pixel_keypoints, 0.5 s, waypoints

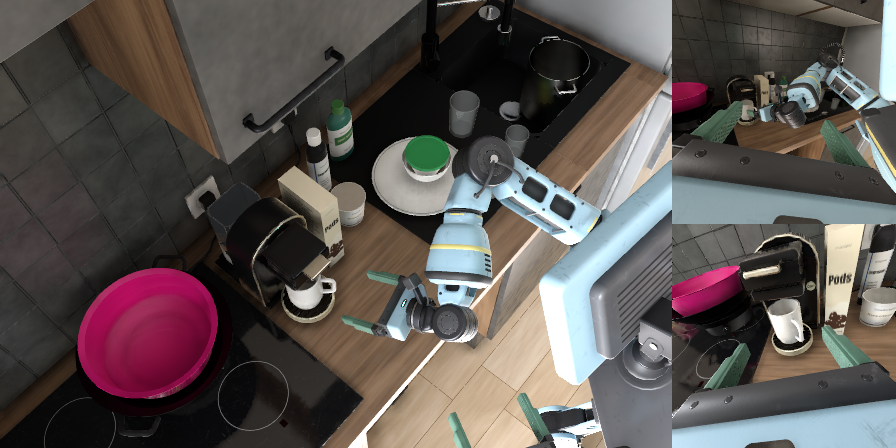R 51 149 1387, -82 -17 55, 47 -76 46, 101. L 240 294 1069, -30 -75 59, 95 -19 24, 110. Camera 1391, -7 -54 -84

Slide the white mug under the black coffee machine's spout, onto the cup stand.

done
